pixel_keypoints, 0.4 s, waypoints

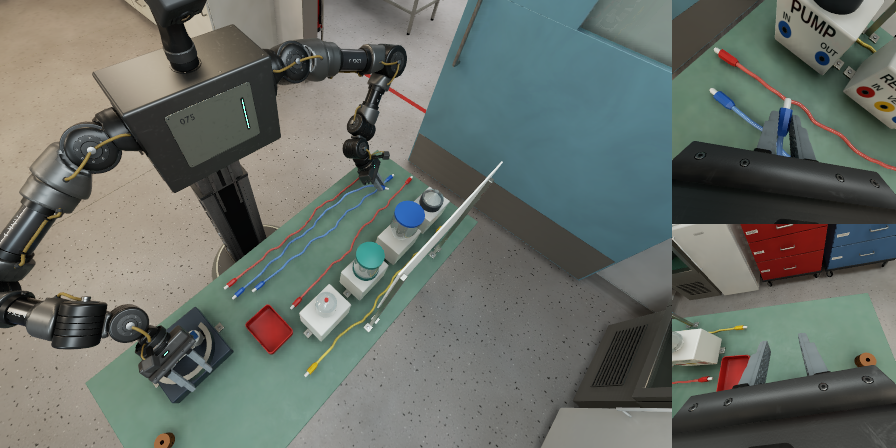R -327 363 739, 56 74 38, -60 68 -43, 40. L 180 -154 1256, 52 57 64, -30 82 -49, 16. Base. Camera 1077, 6 -50 -87

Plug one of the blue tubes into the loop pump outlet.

R324681500 L550422512557462506560458498 B500500500
